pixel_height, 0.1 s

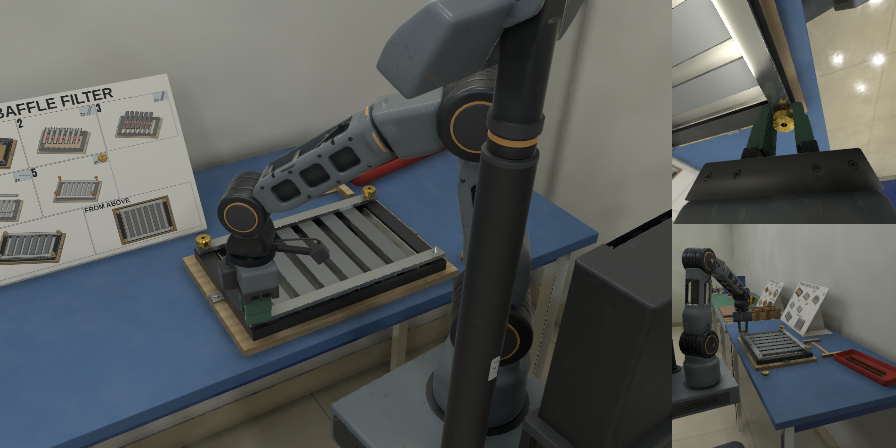R -116 716 836, 0 100 0, 35 0 -94, 23. Base. Camera 766, 1 56 83, 100 -1 0

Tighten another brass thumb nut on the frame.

R254307049500500499477 B500500500
